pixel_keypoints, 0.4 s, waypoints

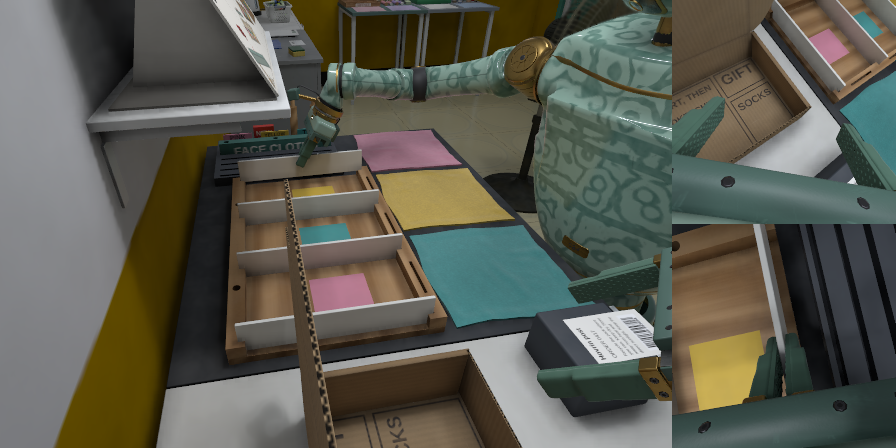R -84 -154 1015, -48 77 42, -17 -56 81, 5. L 203 92 357, -57 36 74, 57 -47 67, 110. Base. Camera 522, -1 -82 -57

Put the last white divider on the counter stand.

R487344505465410507464405501 L890612497749593499719743500 B500500500
